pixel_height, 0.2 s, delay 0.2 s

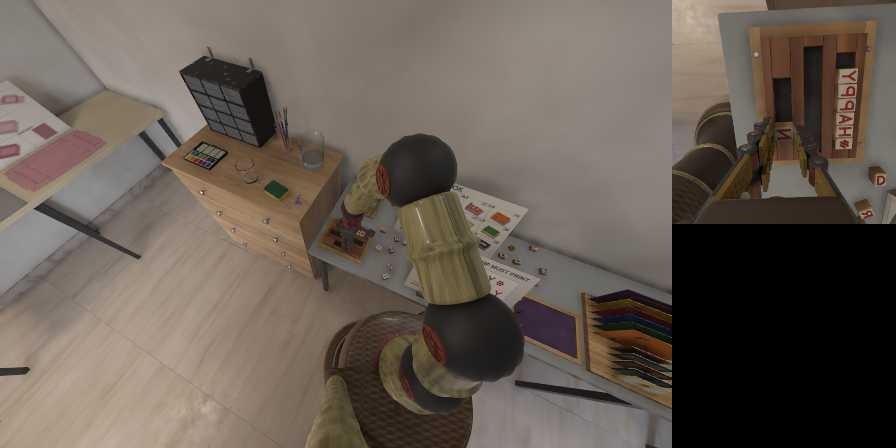R 59 889 421, 0 100 0, 44 1 90, 25. Base. Camera 960, 0 86 50, 100 0 0

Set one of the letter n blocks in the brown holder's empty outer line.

R348243068500500500495 B500500500
